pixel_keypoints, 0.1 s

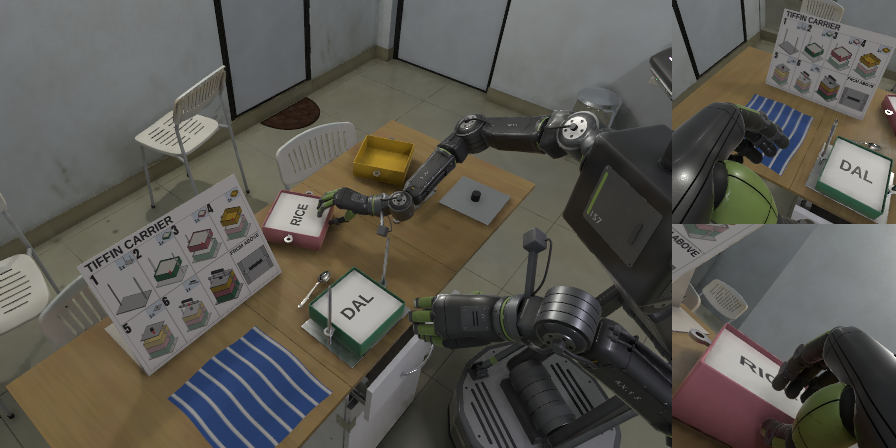R -27 -19 1447, -64 42 64, -73 -61 -32, 26, tips 15 26 124, 21 67 126, 4 67 125, -12 68 122, -28 70 110. L 177 133 810, 0 13 99, 100 -5 1, 68, tips 15 -5 125, 21 -88 125, 4 -89 126, -12 -89 122, -28 -90 109. Base. Camera 1058, 1 -72 -69

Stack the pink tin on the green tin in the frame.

R517465506497502507483484505t500500500i500500500m500500500r500501500l500501500 L627625500633619500582623500t500500500i500500500m500500500r500500500l500500500 B500500500
